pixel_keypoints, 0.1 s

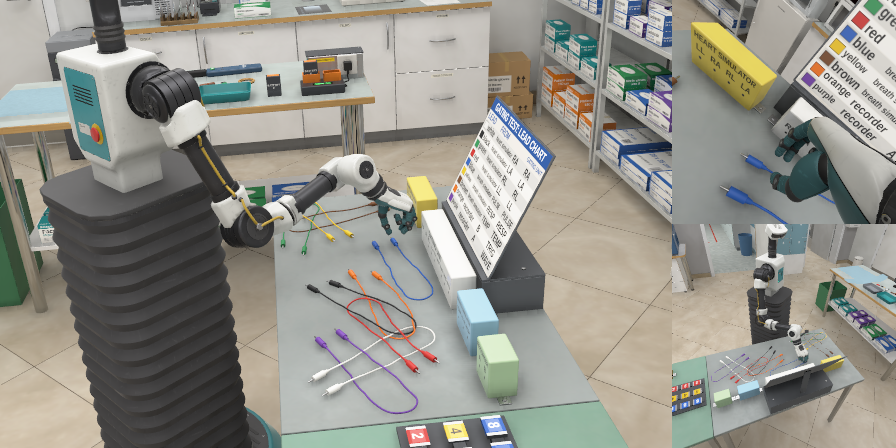R 155 13 2017, 4 86 51, 96 -17 22, 21, tips 15 29 124, 23 65 126, 6 65 125, -10 40 66, -22 39 60. Base. Camera 969, -6 -90 -44

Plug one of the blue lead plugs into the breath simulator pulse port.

R558444504552507505564504504t500500500i500501500m500499500r500500500l500500500 B500500500
